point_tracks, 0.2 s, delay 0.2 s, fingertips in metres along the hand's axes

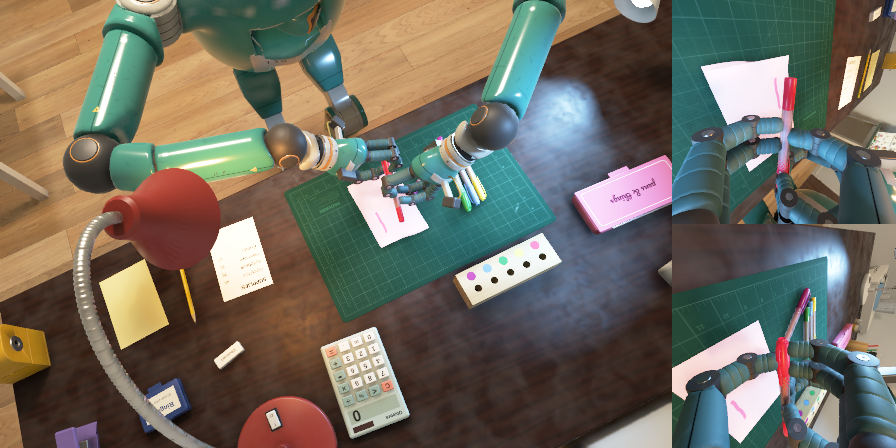R 106 -110 904, 81 8 58, 56 -42 -72, 5, tips 0 -12 128, 12 10 130, -12 10 130. L 109 -52 881, -56 41 71, -80 -6 -60, 4, tips 0 12 129, 12 -8 130, -12 -9 130. Base. Camera 1619, -11 -35 -93
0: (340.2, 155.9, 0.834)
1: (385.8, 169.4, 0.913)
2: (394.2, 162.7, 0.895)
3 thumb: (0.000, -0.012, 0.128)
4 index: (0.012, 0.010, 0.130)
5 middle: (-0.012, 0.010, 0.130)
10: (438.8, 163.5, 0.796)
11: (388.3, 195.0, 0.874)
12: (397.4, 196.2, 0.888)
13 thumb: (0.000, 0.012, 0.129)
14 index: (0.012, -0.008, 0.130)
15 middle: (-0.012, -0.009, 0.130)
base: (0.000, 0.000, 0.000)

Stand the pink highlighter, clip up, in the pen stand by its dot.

0: (340.3, 157.6, 0.832)
1: (386.8, 170.3, 0.909)
2: (393.5, 165.0, 0.895)
3 thumb: (0.000, 0.003, 0.117)
4 index: (0.012, -0.004, 0.122)
5 middle: (-0.012, -0.004, 0.122)
10: (439.2, 167.1, 0.793)
11: (389.2, 198.3, 0.873)
12: (396.9, 199.3, 0.885)
13 thumb: (0.000, -0.004, 0.118)
14 index: (0.012, 0.005, 0.122)
15 middle: (-0.012, 0.004, 0.122)
